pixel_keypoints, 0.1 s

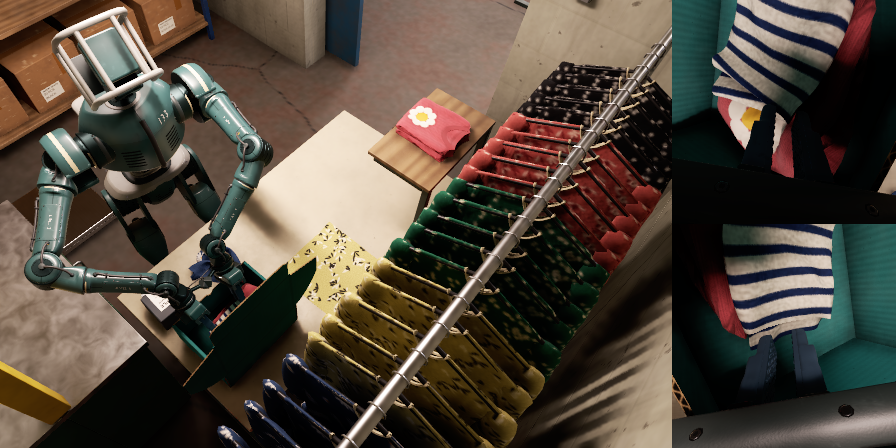R -376 308 1484, 43 68 60, 65 23 -73, 16. L -298 231 1538, 29 81 51, -67 -22 71, 16. Base. Camera 1501, 3 -54 -84

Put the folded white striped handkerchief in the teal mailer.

R352616498372647501379655496 L389565498401606500408613496 B500500500
